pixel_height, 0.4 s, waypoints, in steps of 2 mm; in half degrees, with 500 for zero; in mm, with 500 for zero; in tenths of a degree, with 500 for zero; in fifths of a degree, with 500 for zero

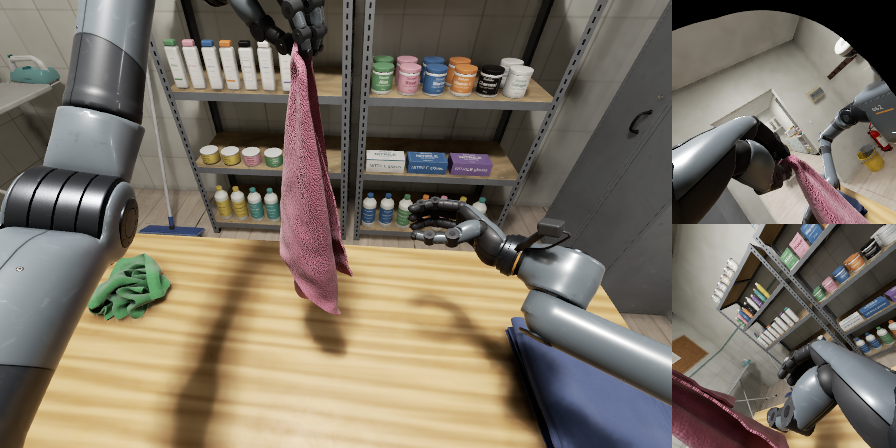R 142 367 408, -99 12 11, 11 4 99, 43, tips 17 17 123, 26 76 125, 6 77 125, -15 76 121. L -43 99 417, 56 76 -34, -66 65 38, 0, tips 16 -45 121, 25 -59 125, 6 -56 124, -13 -51 121. Base. Head 0 42. Camera 1507, 0 67 74, 100 0 0

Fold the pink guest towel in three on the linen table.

R386209578498506506498t500501500i500500500m500499500r500499500 L298048704t505479490i498519492m500507496r500500500 B500500500 E501501
